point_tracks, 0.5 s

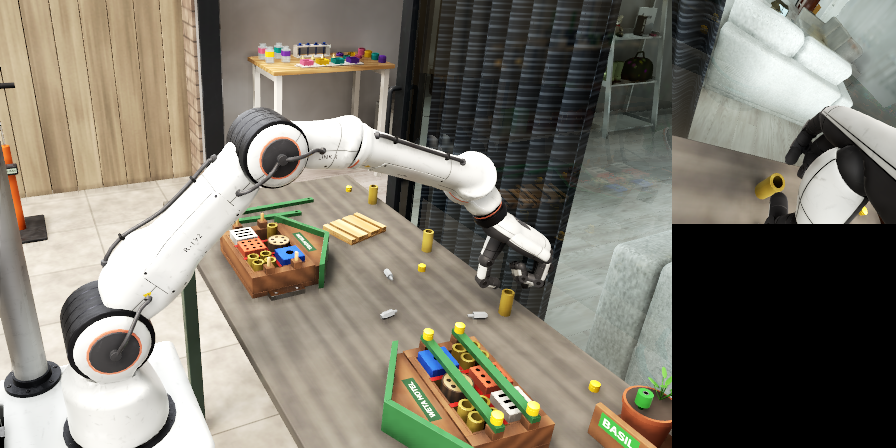R 364 136 1251, -4 90 44, 99 -1 11, 27, tips 23 33 154, 23 100 157, 9 62 105, -14 57 94, -31 56 84. Base. Camera 720, 4 -90 -44
0: (519.2, 237.3, 1.198)
1: (498.1, 288.3, 1.248)
2: (519.6, 287.9, 1.254)
3: (0.023, 0.033, 0.154)
4: (0.023, 0.100, 0.157)
5: (0.009, 0.062, 0.105)
6: (-0.014, 0.057, 0.094)
7: (-0.031, 0.056, 0.084)
base: (0.000, 0.000, 0.000)

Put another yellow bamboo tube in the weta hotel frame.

0: (517.6, 246.5, 1.207)
1: (499.8, 296.7, 1.258)
2: (515.3, 296.4, 1.262)
3: (0.024, 0.041, 0.154)
4: (0.024, 0.090, 0.157)
